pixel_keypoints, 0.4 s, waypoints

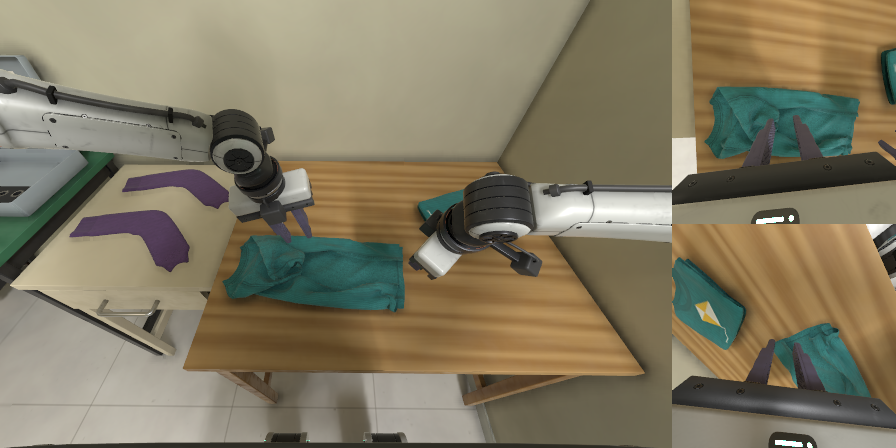R 179 68 520, 1 33 94, -71 67 -22, 34. L -83 20 539, 16 47 87, 97 -23 -5, 35. Base. Head 0 49. Camera 542, 0 -66 -75

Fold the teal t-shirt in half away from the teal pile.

R620528472604544475579565474 L458443522487495506463501511 B500500500
